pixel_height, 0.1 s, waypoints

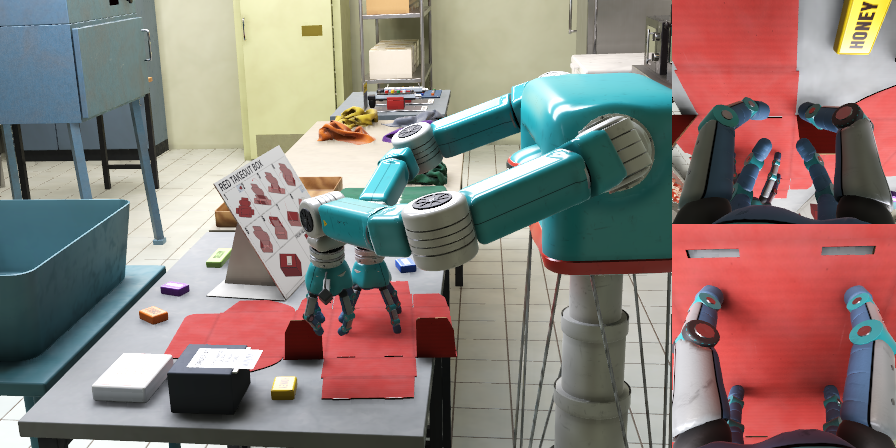R 42 701 1722, 0 100 0, 65 0 -76, 126, tips 0 -73 123, 72 0 123, 0 73 124, -73 0 123. L -36 612 1493, 0 98 18, -74 12 -66, 40, tips 0 27 123, 27 0 123, 0 -26 123, -26 0 123. Base. Camera 714, -1 28 96, 100 4 0

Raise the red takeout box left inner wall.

R372322002500500499491t500505501i494500502m500497500r502500500 L362374041500500500501i500500499m500500500r500500500 B499500500
